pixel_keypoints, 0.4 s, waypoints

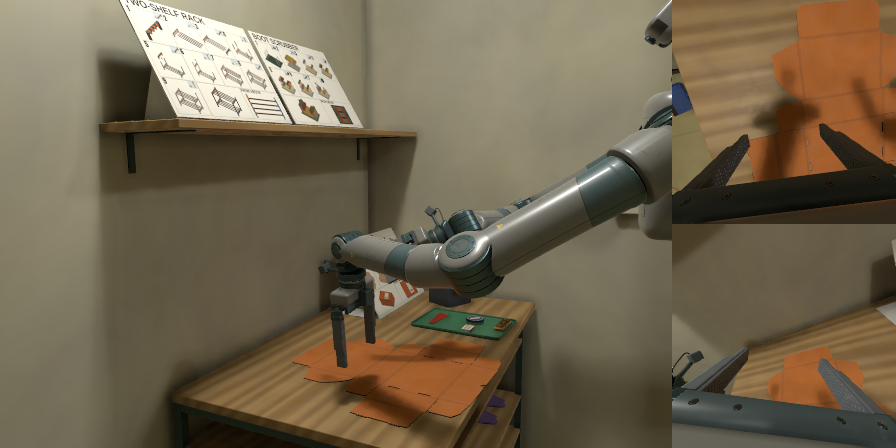R 122 126 1499, -84 47 28, 50 42 76, 128. L 51 305 1325, 8 97 22, 53 -22 82, 128. Base. Camera 1412, -2 -99 -13

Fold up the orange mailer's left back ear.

R572550537532597546565600537 L516616500 B500500500
